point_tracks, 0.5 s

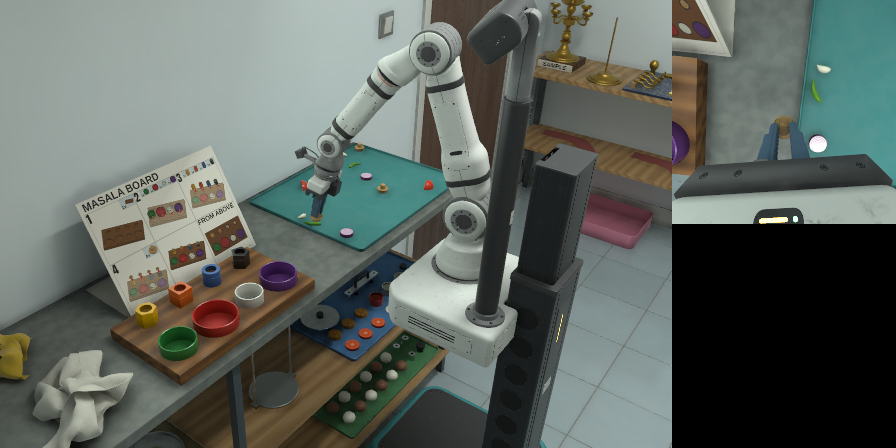R -52 -37 1873, -21 77 60, 46 -46 76, 15. Base. Camera 1043, 1 -86 -52
0: (324.8, 173.9, 1.801)
1: (313.1, 212.4, 1.860)
2: (319.1, 206.7, 1.886)
base: (0.000, 0.000, 0.000)

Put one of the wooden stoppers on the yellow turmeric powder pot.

0: (281.7, 188.5, 1.701)
1: (271.0, 229.1, 1.757)
2: (275.7, 223.7, 1.780)
